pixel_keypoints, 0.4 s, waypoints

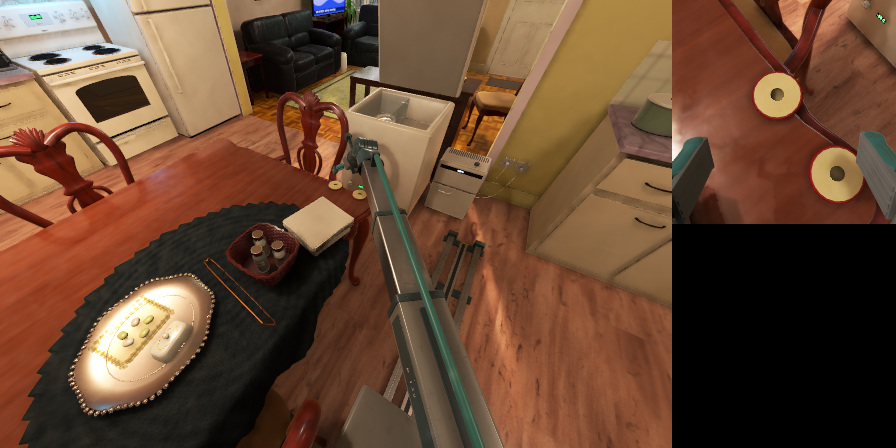R 41 -236 1054, -25 9 96, 92 -29 27, 96. Base. Camera 907, 0 -68 -73

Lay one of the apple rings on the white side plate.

R507409588488424581511416577
